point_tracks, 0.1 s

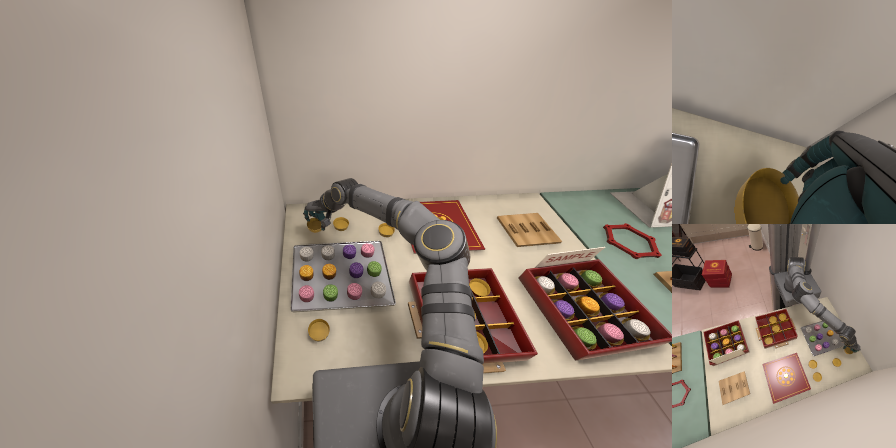R -69 -2 903, -1 67 75, -80 -45 39, 33, tips 13 8 105, 13 71 106, 5 36 57. Base. Head -5 48. Camera 732, 0 -67 -74
0: (312.5, 195.8, 0.814)
1: (320.7, 226.0, 0.893)
2: (308.3, 218.9, 0.914)
3: (0.013, 0.008, 0.105)
4: (0.013, 0.071, 0.106)
5: (0.005, 0.036, 0.057)
base: (0.000, 0.000, 0.000)
head: (-0.081, 0.830)

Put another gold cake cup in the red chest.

0: (330.5, 198.1, 0.774)
1: (335.5, 228.8, 0.854)
2: (325.9, 223.3, 0.870)
3: (0.013, 0.013, 0.105)
4: (0.013, 0.067, 0.106)
5: (0.005, 0.037, 0.055)
head: (-0.083, 0.830)
